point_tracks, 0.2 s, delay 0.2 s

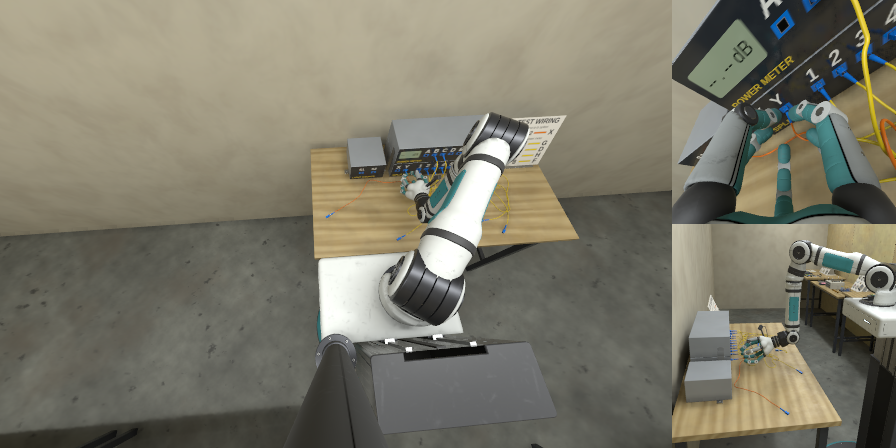R 351 -219 1051, -5 -72 69, -1 69 72, 48, tips 0 -19 147, 22 -7 147, 23 31 147, -23 32 146, -22 -7 147. Base. Camera 950, 0 -41 -91
0: (417.8, 192.2, 0.968)
1: (411.7, 170.0, 1.026)
2: (408.1, 182.2, 1.075)
3: (0.000, -0.019, 0.147)
4: (0.022, -0.007, 0.147)
5: (0.023, 0.031, 0.147)
6: (-0.023, 0.032, 0.146)
7: (-0.022, -0.007, 0.147)
base: (0.000, 0.000, 0.000)

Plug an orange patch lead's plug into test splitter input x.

0: (429.9, 194.1, 0.897)
1: (424.6, 175.3, 0.979)
2: (417.5, 188.8, 1.015)
3: (0.000, -0.031, 0.133)
4: (0.113, -0.037, 0.129)
5: (0.018, 0.025, 0.133)
6: (-0.018, 0.025, 0.133)
7: (-0.113, -0.036, 0.129)
